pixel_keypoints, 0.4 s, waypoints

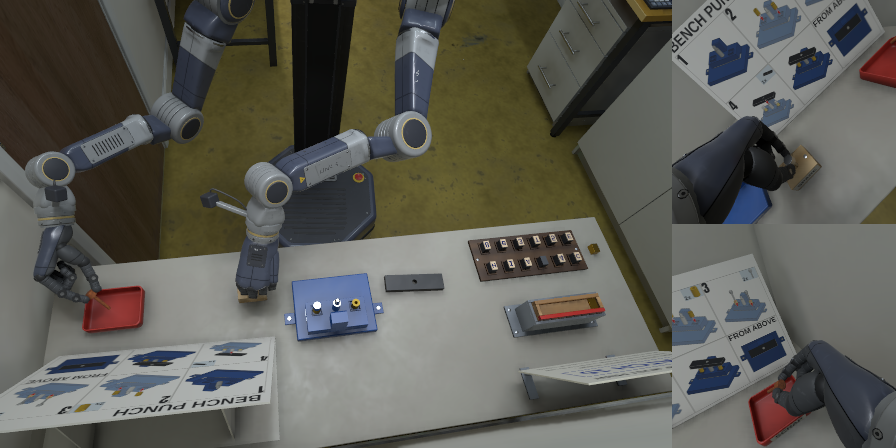R -473 130 809, 56 73 40, -60 69 -42, 4, tips 15 33 124, 16 59 125, 7 46 63, -10 43 56, -22 42 51. L -175 123 873, -14 46 88, 11 -87 48, 3, tips 15 -33 124, 16 -58 125, 7 -44 71, -10 -40 63, -21 -40 57. Base. Camera 900, 7 -47 -88

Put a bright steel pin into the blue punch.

R200534499257594499249605502t501511497i502489496m500500500r500500500l500500500 L413542455416572459414584462t501484495i502514495m500500496r500500497l500500497 B500500500
